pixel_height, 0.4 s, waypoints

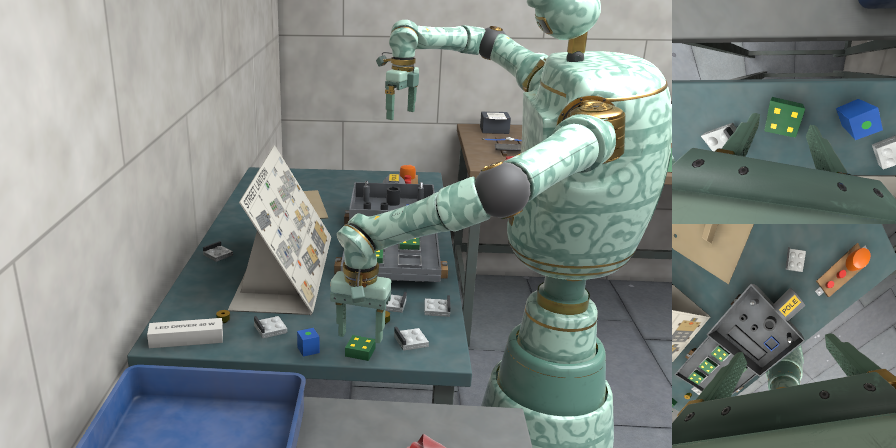R 187 483 1983, -1 100 0, 57 1 82, 110. L 49 746 1210, 1 100 0, -95 1 32, 66. Base. Camera 792, 0 39 92, 100 0 0

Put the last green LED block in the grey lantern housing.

R400110309 L359340026500500500500 B500500500
